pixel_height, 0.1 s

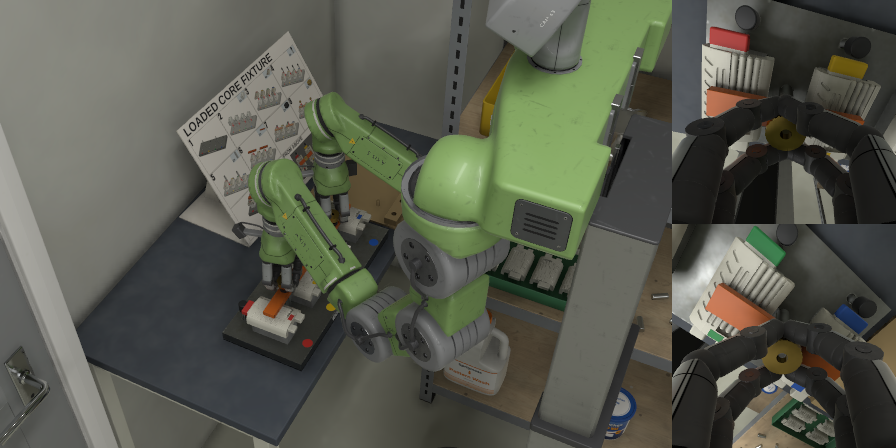R -31 1245 1290, 0 100 0, -23 1 97, 0, tips 20 -6 145, 18 6 145, -18 7 146, -18 -9 146. L -121 1247 1109, 0 100 -1, 26 1 97, 0, tips 21 1 142, 18 -6 145, -18 -1 142, -18 5 144. Base. Camera 1355, -1 70 71, 100 2 0

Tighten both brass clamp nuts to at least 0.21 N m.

R331214112500497500500t499495500i500503500m500500499r500501499 L283280110501496500501t498511501i500497499m500490501r500505500 B500500500
